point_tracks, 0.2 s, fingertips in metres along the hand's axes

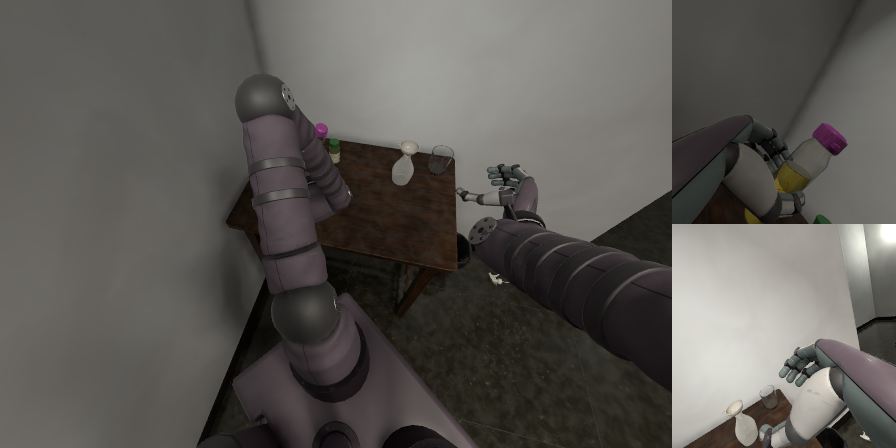R 309 -91 580, -31 -39 87, 86 -51 8, 68, tips 15 1 140, 21 84 141, 4 85 141, -12 85 136, -27 88 121. L -75 -259 898, 27 -68 68, 86 49 15, 37, tips 16 -13 140, 21 -65 141, 4 -64 141, -13 -62 136, -28 -62 121. Camera 1432, 0 -56 -83
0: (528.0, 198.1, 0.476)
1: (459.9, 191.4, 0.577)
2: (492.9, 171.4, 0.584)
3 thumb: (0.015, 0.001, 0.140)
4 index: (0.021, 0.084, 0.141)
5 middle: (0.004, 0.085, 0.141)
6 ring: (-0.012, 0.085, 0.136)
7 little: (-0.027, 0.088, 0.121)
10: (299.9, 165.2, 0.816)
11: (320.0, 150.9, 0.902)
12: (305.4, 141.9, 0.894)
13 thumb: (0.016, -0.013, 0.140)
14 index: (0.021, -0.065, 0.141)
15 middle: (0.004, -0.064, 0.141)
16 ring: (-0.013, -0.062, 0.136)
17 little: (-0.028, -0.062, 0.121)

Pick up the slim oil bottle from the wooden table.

0: (493.0, 185.7, 0.496)
1: (432.5, 188.0, 0.600)
2: (461.6, 163.1, 0.605)
3 thumb: (0.015, 0.000, 0.140)
10: (299.7, 166.5, 0.808)
11: (324.2, 155.3, 0.890)
12: (315.4, 145.9, 0.885)
13 thumb: (0.018, -0.047, 0.131)
14 index: (0.020, -0.046, 0.135)
15 middle: (0.004, -0.054, 0.137)
16 ring: (-0.012, -0.057, 0.135)
